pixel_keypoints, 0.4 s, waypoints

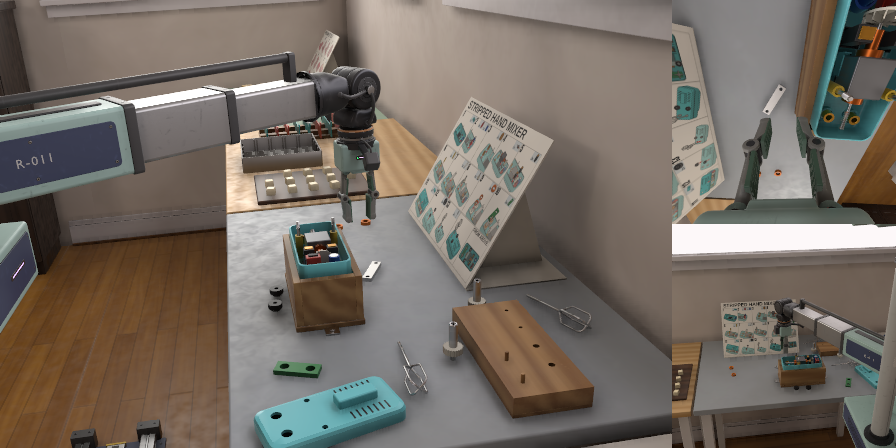R 43 -23 1243, 5 93 36, -96 15 -25, 32. Base. Camera 562, -5 -93 -36

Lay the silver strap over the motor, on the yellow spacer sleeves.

R531451535549541522520538546 B500500500
